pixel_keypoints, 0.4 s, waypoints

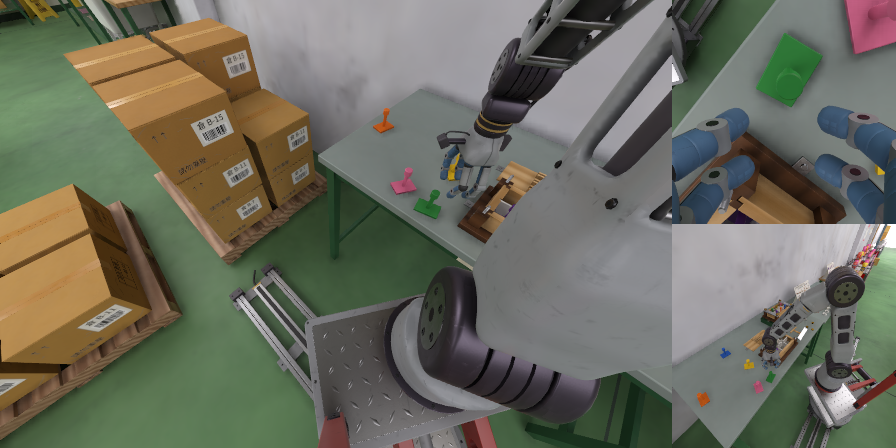R 298 -100 559, 0 56 83, 1 -83 56, 44, tips 19 -30 146, 18 30 146, -18 29 146, -18 -30 147. Base. Camera 519, 0 -56 -83

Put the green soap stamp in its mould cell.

R632381531613453531604429521t500499500i500501501m500500500r500500500 B500500500
